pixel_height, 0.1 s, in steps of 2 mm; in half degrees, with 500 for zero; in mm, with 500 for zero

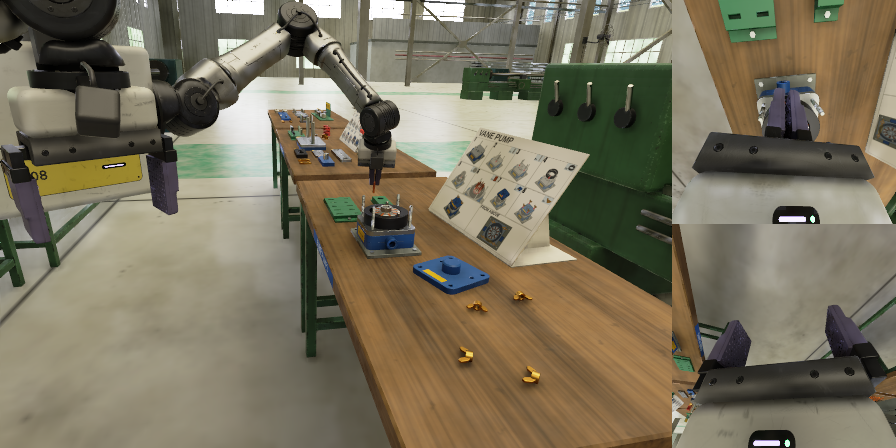R -203 125 349, 0 100 0, -72 0 -70, 94. L 110 280 1082, 1 94 34, 100 1 -6, 4. Camera 1256, 1 36 93, 100 -2 0

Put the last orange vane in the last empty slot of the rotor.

R105208566500500500500 L381181487500478500496
